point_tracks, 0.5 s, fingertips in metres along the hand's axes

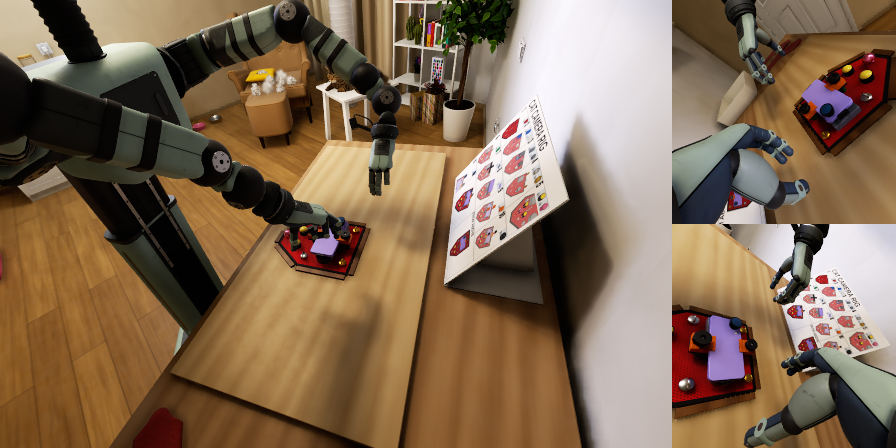R -44 32 652, 12 74 67, 93 -32 19, 78, tips 12 -6 104, 20 85 105, 6 84 105, -8 34 55. L 105 -95 792, 11 74 67, 22 -67 71, 32, tips 13 -17 104, 20 -61 105, 5 -61 105, -8 -33 56. Base. Camera 590, -11 -74 -66
0: (303.3, 192.0, 0.572)
1: (291.2, 246.3, 0.642)
2: (335.8, 230.7, 0.661)
3 thumb: (0.012, -0.006, 0.104)
4 index: (0.020, 0.085, 0.105)
5 middle: (0.006, 0.084, 0.105)
6 ring: (-0.008, 0.034, 0.055)
10: (375.4, 142.0, 0.712)
11: (377.8, 179.3, 0.810)
12: (375.3, 191.4, 0.774)
13 thumb: (0.013, -0.017, 0.104)
14 index: (0.020, -0.061, 0.105)
15 middle: (0.005, -0.061, 0.105)
16 ring: (-0.008, -0.033, 0.056)
base: (0.000, 0.000, 0.000)

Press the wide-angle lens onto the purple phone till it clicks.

0: (290.6, 205.6, 0.531)
1: (278.5, 262.4, 0.600)
2: (327.5, 245.0, 0.620)
3 thumb: (0.013, -0.011, 0.103)
4 index: (0.020, 0.089, 0.104)
5 middle: (0.006, 0.090, 0.105)
10: (375.2, 142.0, 0.711)
11: (377.7, 179.4, 0.810)
12: (375.1, 191.4, 0.774)
14 index: (0.020, -0.062, 0.105)
16 ring: (-0.008, -0.033, 0.055)
